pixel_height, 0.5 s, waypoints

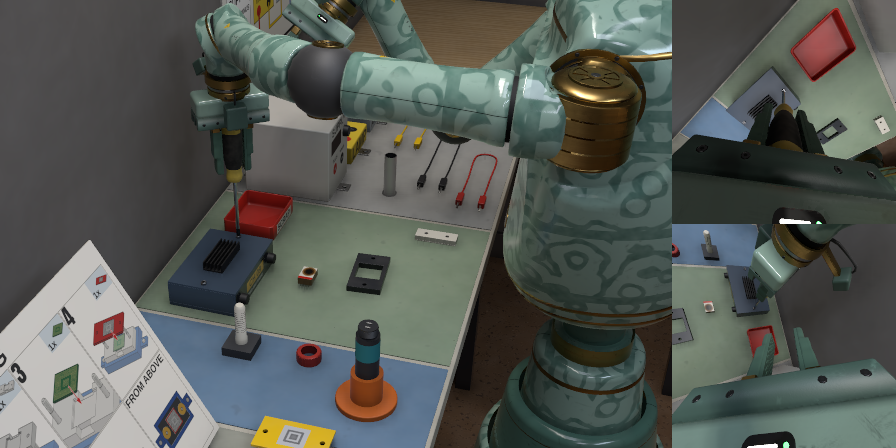R -82 620 1463, -61 72 -33, -79 -54 29, 28. L -156 725 1358, 0 100 0, 94 0 34, 32. Base. Camera 900, 0 52 85, 100 -1 0

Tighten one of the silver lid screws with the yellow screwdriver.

R280073280 L233166169500534500468 B500500500
